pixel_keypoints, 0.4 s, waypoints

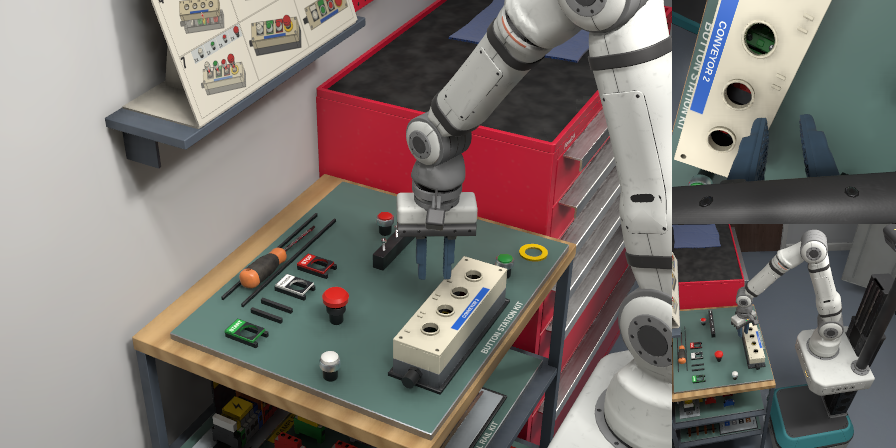R 145 67 1545, 3 84 55, -100 1 3, 25. Base. Camera 1799, -3 -84 -54

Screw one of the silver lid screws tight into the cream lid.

R570432548577523555560540538
